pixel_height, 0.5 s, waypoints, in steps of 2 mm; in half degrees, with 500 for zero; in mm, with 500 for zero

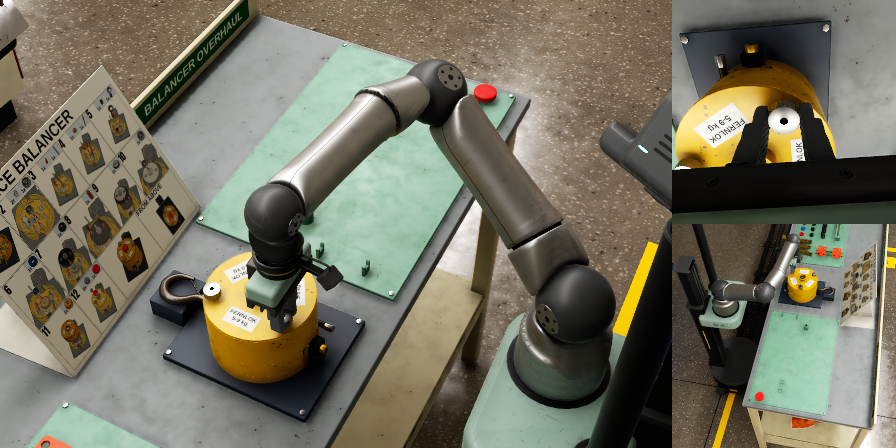R -93 1158 870, 0 100 0, -45 0 -89, 26. Camera 2236, -1 74 67, 100 1 0

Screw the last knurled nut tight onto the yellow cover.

R283317535500512500474
